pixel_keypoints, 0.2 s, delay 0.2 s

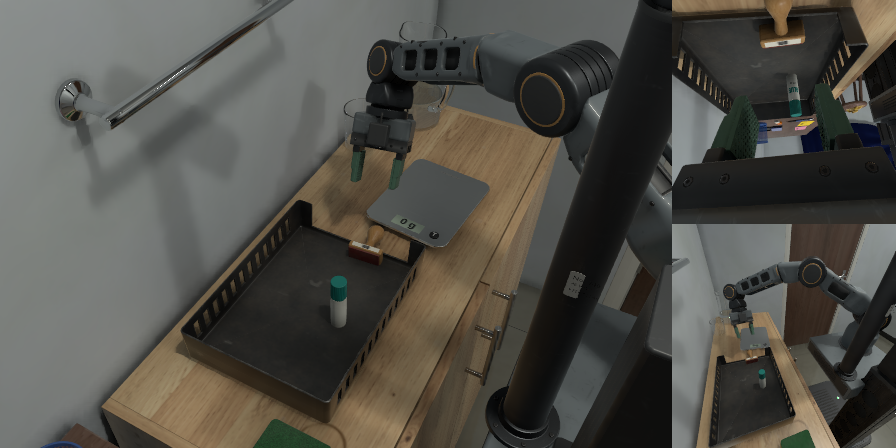R 67 -78 1070, -16 96 23, 95 21 -23, 55. Camera 821, 0 -73 -68

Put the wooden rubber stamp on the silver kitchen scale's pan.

R562348551523440535563456532
